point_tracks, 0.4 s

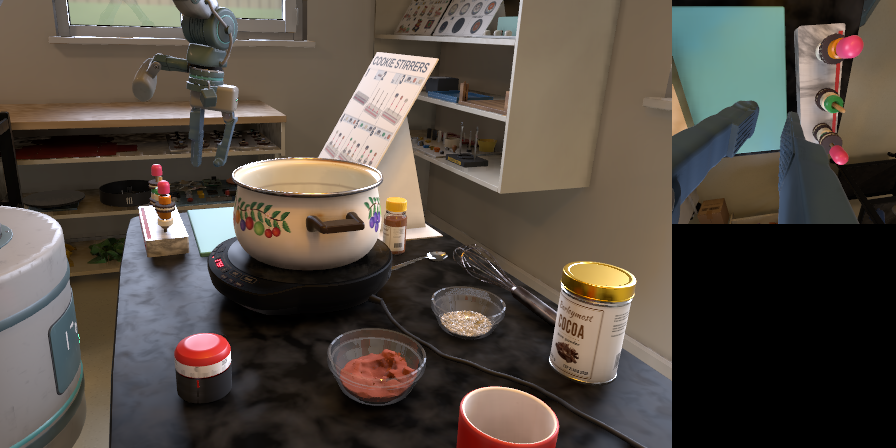R -265 -126 1122, -14 94 31, -99 -14 -5, 27. Base. Camera 397, 2 -95 -32
0: (203.9, 96.8, 1.084)
1: (211.4, 160.4, 1.123)
2: (187.3, 157.0, 1.120)
base: (0.000, 0.000, 0.000)

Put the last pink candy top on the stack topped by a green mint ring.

0: (238.6, 110.5, 1.173)
1: (245.0, 168.6, 1.215)
2: (222.5, 167.0, 1.200)
